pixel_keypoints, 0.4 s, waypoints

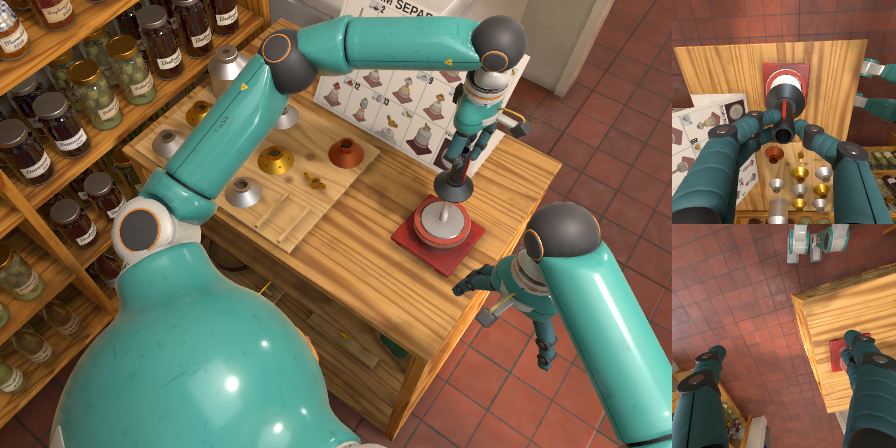R 233 135 785, 0 52 85, -64 -66 40, 126, tips 0 -75 146, 12 74 147, -12 74 147. L 214 -116 941, 1 51 86, -66 65 -37, 14, tips 0 18 145, 12 -11 146, -12 -15 147. Base. Camera 1814, 0 -52 -85

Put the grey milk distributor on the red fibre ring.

R691588500 L635357553618429550624417544t500485494i500508497m500515494 B500500500
